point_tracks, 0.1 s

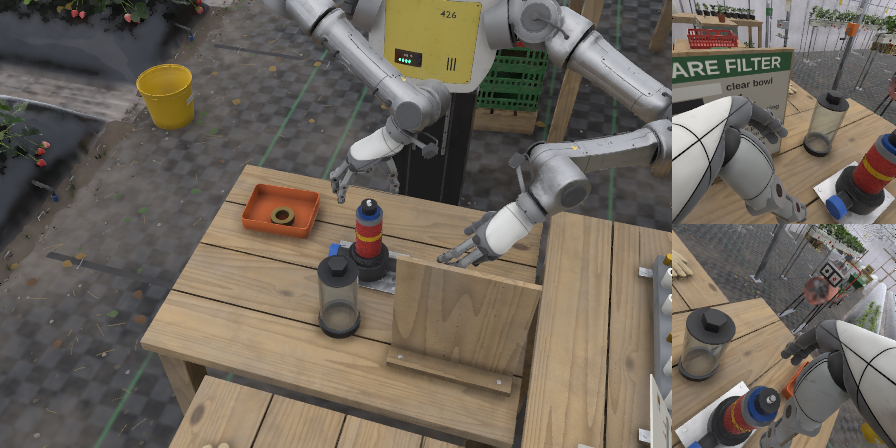R 66 -64 1336, 3 68 73, -100 8 -4, 95, tips 10 -5 134, 26 107 136, 6 107 135, -11 43 71. L 242 41 1298, -53 28 80, 53 -63 57, 85, tips 10 0 134, 25 -101 136, 7 -101 135, -11 -44 71. Base. Camera 1186, -2 -68 -73
0: (367.6, 146.5, 1.248)
1: (395.0, 189.4, 1.338)
2: (339.0, 193.6, 1.334)
3: (0.010, -0.005, 0.134)
4: (0.026, 0.107, 0.136)
5: (0.006, 0.107, 0.135)
6: (-0.011, 0.043, 0.071)
10: (500.9, 227.0, 1.202)
11: (467.6, 227.0, 1.328)
12: (445.3, 261.2, 1.268)
13: (0.010, 0.000, 0.134)
14: (0.025, -0.101, 0.136)
15: (0.007, -0.101, 0.135)
16: (-0.011, -0.044, 0.071)
base: (0.000, 0.000, 0.000)

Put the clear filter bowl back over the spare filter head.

0: (363.1, 150.1, 1.227)
1: (390.2, 190.4, 1.323)
2: (335.0, 200.6, 1.307)
3: (0.009, -0.004, 0.134)
5: (0.006, 0.106, 0.135)
10: (500.8, 227.1, 1.202)
11: (467.6, 227.1, 1.328)
12: (445.2, 261.3, 1.268)
14: (0.025, -0.102, 0.136)
15: (0.007, -0.102, 0.135)
